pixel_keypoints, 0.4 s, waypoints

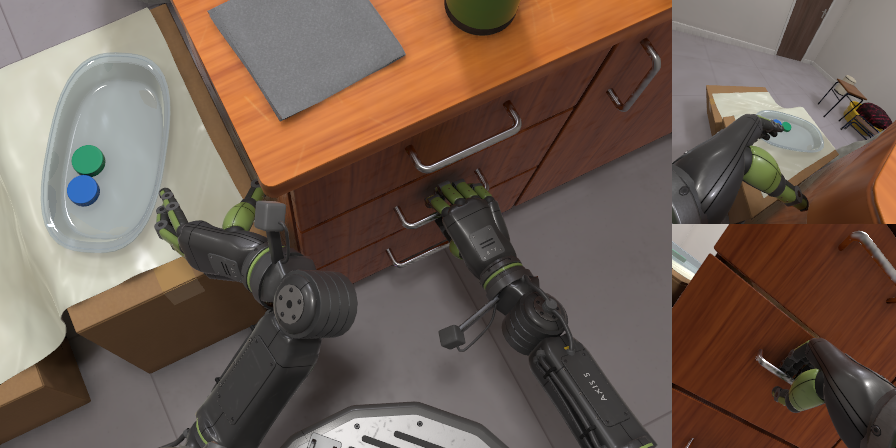R 146 -18 1140, -28 -31 91, -34 -85 -40, 15, tips 15 32 125, 21 61 125, 4 62 125, -12 62 122, -28 64 109. L -140 -39 927, -7 -66 75, 98 -20 -8, 96, tips 15 12 123, 21 -106 124, 4 -106 125, -13 -107 122, -28 -104 102. Camera 1485, -1 -31 -95

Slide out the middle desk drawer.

R636520501602489499598468503t500506500i500494500m500493500r500492500l500491500 L375555500
